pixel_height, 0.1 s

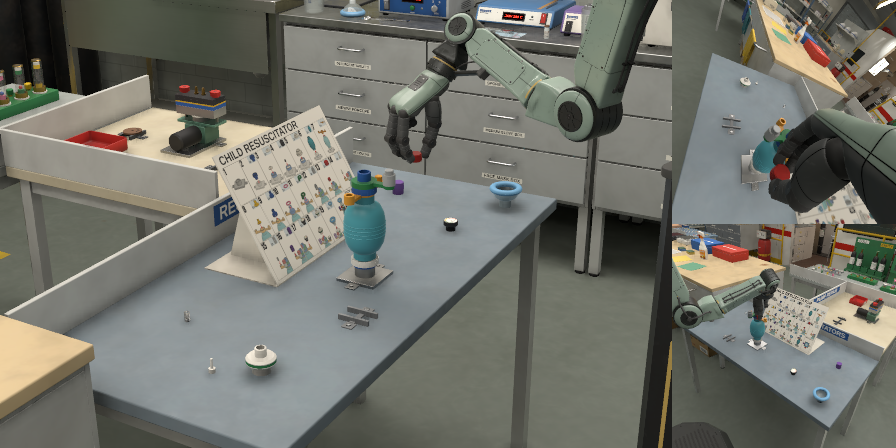R 151 726 2094, 0 100 1, -91 1 -41, 19, tips 20 36 148, 30 74 150, 8 75 150, -14 52 67. Base. Camera 994, -1 39 92, 100 2 0

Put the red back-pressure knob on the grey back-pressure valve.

R401146290499481500485t500513496i499493498m500493497r500499500
